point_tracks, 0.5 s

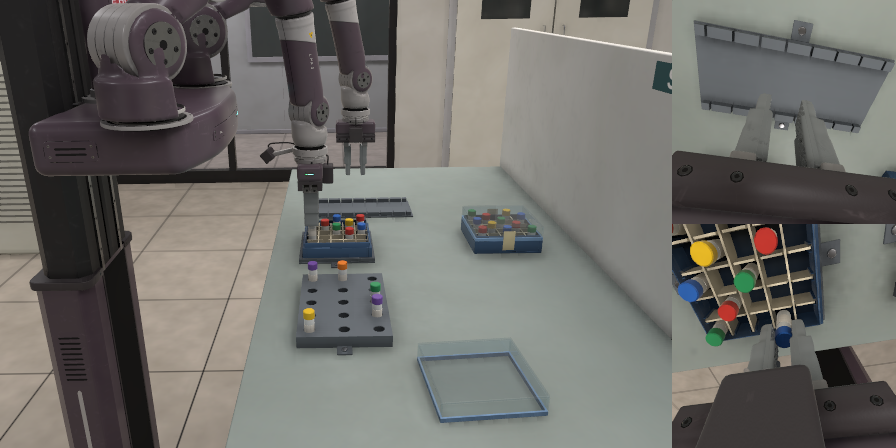R -50 -12 1242, 1 94 35, 0 35 -94, 16. L 49 -138 1501, 1 94 35, 100 -1 0, 26. Base. Camera 510, -1 -93 -35
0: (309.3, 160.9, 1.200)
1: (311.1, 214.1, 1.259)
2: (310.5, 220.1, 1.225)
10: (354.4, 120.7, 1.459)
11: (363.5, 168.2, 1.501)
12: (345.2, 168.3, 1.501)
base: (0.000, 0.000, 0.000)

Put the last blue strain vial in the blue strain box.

0: (309.6, 173.4, 1.208)
1: (311.4, 226.9, 1.261)
2: (311.1, 230.4, 1.241)
10: (354.3, 120.7, 1.459)
11: (363.3, 168.2, 1.501)
12: (345.0, 168.3, 1.501)
